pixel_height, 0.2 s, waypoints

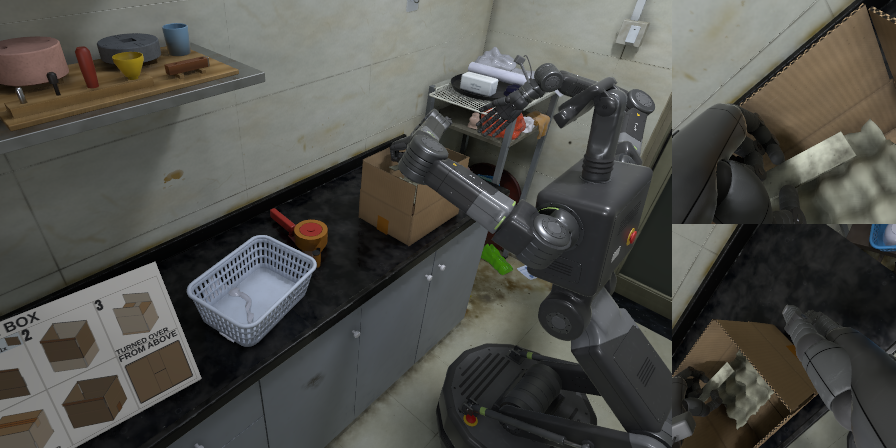R 495 593 1387, -83 39 -40, 0 72 70, 30, tips 55 104 74, 27 144 97, 4 154 102, -18 145 97, -40 123 85. L 242 752 1349, -1 100 0, 69 0 -72, 11, tips 17 -28 107, 18 -64 108, 6 -44 65, -10 -41 58, -22 -41 53. Base. Camera 934, 1 60 80, 100 -2 0

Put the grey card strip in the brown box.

R483119341500500500499i500499501m500499500r500499501l500500500 L402171163500500500489t500497498i501504498m500500500r500500500l501500500 B500500500
